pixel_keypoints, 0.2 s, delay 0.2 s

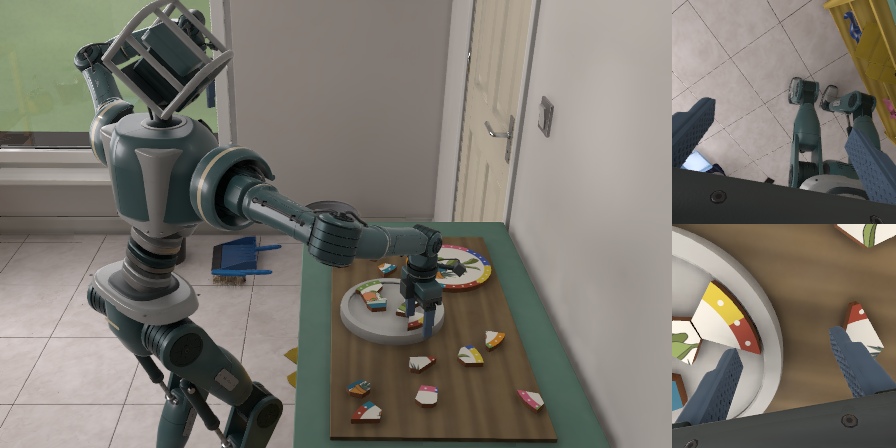R 187 220 1640, 0 88 47, 36 44 -82, 74. L -385 -352 2021, -1 89 46, 71 33 -62, 110. Base. Camera 1033, 1 -89 -47

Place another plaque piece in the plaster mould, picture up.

R591621433583671438592712431 L359248500 B500500500
